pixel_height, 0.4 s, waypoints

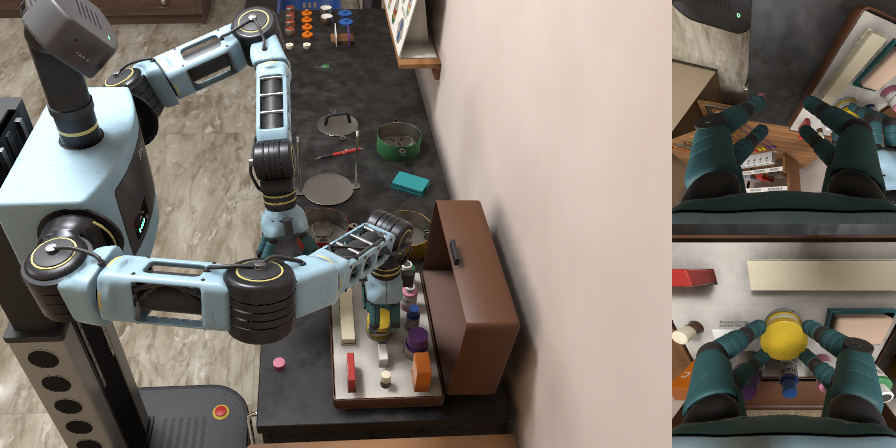R 89 942 763, 0 100 0, -5 0 100, 35, tips 19 -25 130, 19 26 131, -19 25 131, -19 -25 130. L -84 864 811, 10 94 -33, 95 0 30, 37, tips 19 27 131, 19 -26 131, -19 -26 131, -19 26 131. Base. Camera 1013, 0 68 74, 100 0 0

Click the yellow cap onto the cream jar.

R380320061501500501486t500508498i500485496m500485496r501515496 L290270149500500500501t500500500i500499500m500500500r500500500 B500500500
